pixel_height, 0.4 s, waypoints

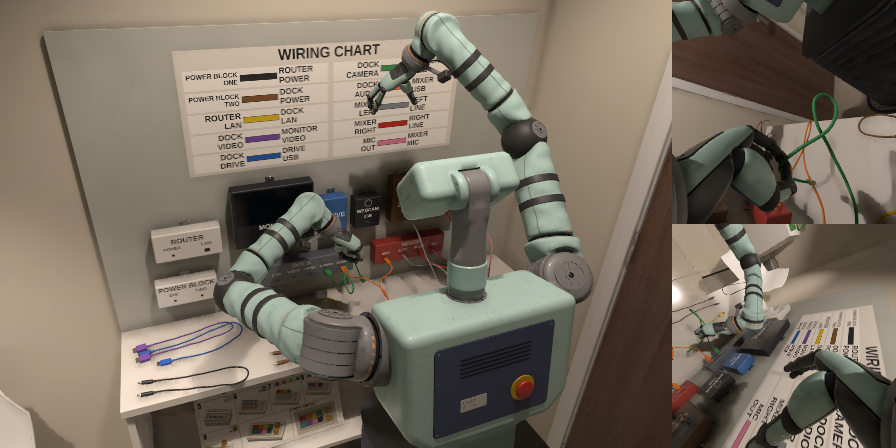R 139 316 1160, 12 85 52, -98 19 -7, 81, tips 13 -10 103, 18 89 104, 3 90 105. L 43 718 1104, 7 94 34, -98 0 21, 0, tips 14 -35 91, 17 -42 92, 5 -38 53. Base. Camera 921, 0 48 88, 100 -1 0

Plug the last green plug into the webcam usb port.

R393105606t500500500i500500500 L349256215500496500500t502492496i501507495m500500500
